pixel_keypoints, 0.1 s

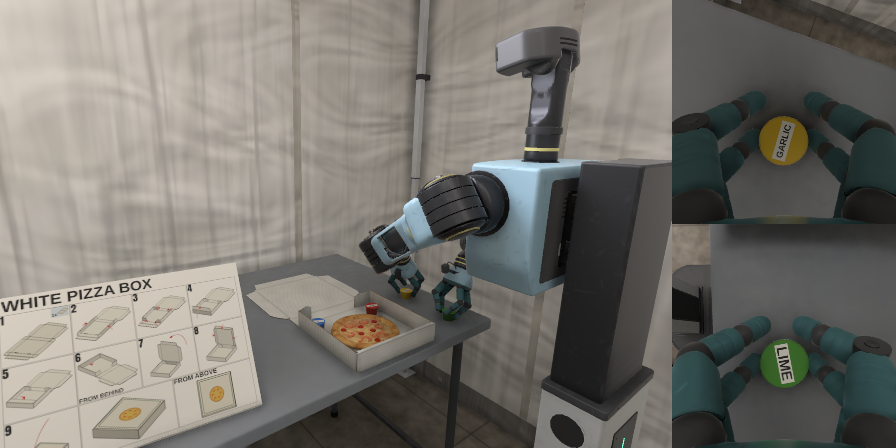R 329 259 1169, -39 92 -6, -58 -19 79, 16, tips 19 -18 129, 19 14 128, -19 26 131, -19 -25 130. L 248 219 1341, 26 78 57, 82 13 -56, 28, tips 18 23 130, 19 -22 130, -19 -26 130, -19 26 131. Base. Camera 548, 1 -97 -23

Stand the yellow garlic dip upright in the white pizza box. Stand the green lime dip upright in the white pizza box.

R623570500614629496602622503t500494503i500510504m500498501r500501501 L565555499574594504567591494t500491497i500515495m500519494r500481494 B500500500
